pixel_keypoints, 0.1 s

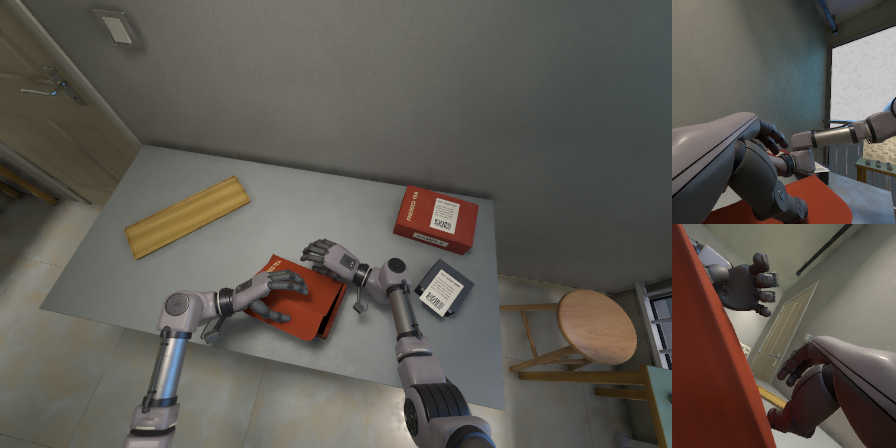R -72 111 837, -76 4 65, -49 -69 -53, 38, tips 15 21 124, 23 74 125, 5 74 125, -13 75 122, -34 75 110. L -100 188 694, 83 41 37, -50 84 20, 70, tips 15 -4 124, 24 -89 126, 5 -90 125, -15 -90 122, -37 -89 109. Base. Head 0 63. Camera 905, 0 -45 -89

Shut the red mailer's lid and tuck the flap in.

R507561501480568503468547498t501494500i500500500m500501500r500500500l500500500 L411601512449642524467595517t500501500i500500500r500500500l500500501 B500500500
